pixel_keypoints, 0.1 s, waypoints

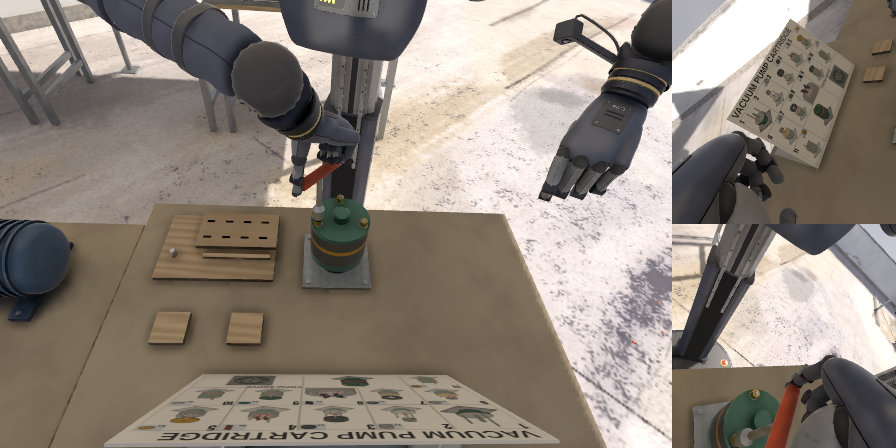R -26 -82 587, -6 67 74, 64 -54 54, 60, tips 15 -5 125, 15 96 125, 6 45 63, -10 42 56, -22 42 51. L 303 -48 522, -7 66 74, 62 -56 55, 15, tips 17 -26 106, 17 -68 108, 7 -44 74, -10 -40 66, -21 -39 59. Base. Camera 1490, 6 -66 -75

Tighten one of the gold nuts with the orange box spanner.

R485324508469439514496411499t499512502i500488501m500500500r500501499l501499501 L761338500714439502705459498t500501501i500500500m500500500r500501500l500500500 B501500500
